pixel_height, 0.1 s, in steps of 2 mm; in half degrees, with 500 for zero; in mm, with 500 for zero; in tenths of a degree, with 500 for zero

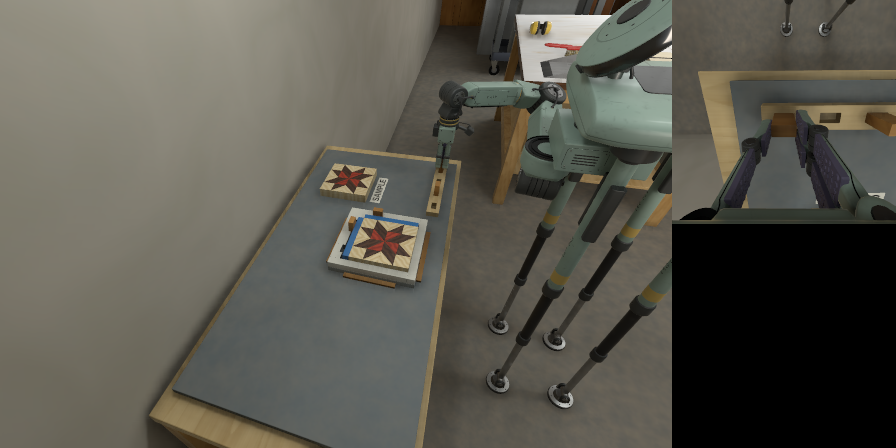R 343 725 1101, 0 100 0, -33 0 -94, 29. Base. Camera 1647, -4 68 73, 100 7 0

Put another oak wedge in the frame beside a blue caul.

R442158464500500500492
